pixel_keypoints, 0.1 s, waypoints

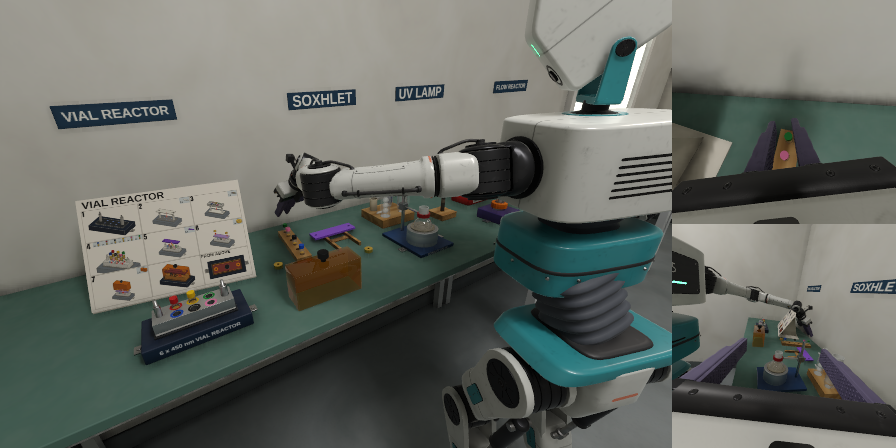R 531 -213 1026, -95 22 -21, -28 -40 87, 128. L -196 -47 1123, -43 51 75, 72 -31 62, 27. Base. Camera 1331, -5 -91 -41

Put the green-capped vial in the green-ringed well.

R686394500 L457460510452485510442490511
